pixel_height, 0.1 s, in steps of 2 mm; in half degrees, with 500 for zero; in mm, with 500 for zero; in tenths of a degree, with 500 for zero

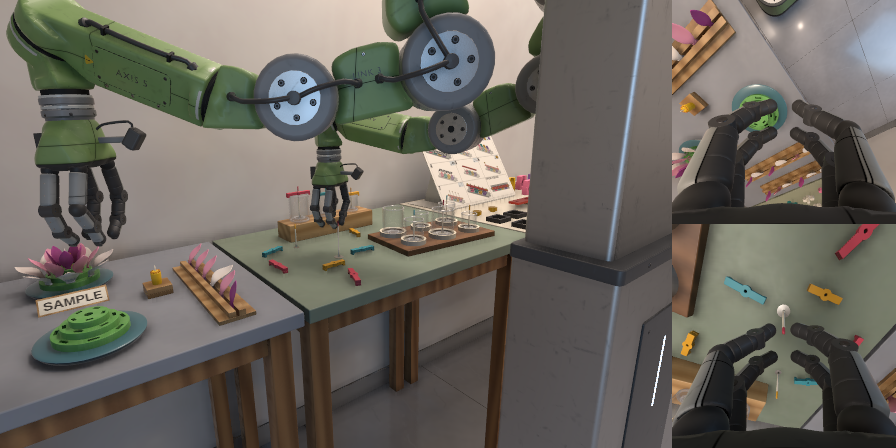R -21 256 992, 0 100 0, -52 0 -85, 15, tips 18 -16 147, 18 15 147, -18 16 147, -18 -16 147. L -337 143 537, 0 100 0, -5 0 -100, 16, tips 18 16 146, 18 -16 146, -18 -16 146, -18 16 146. Base. Camera 1149, -1 26 97, 100 4 0

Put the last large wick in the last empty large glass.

R331220447500500500488t500506500i500494500m500494500r500506500 L092231503500500500501i500499500m500499500r500501500 B500500500
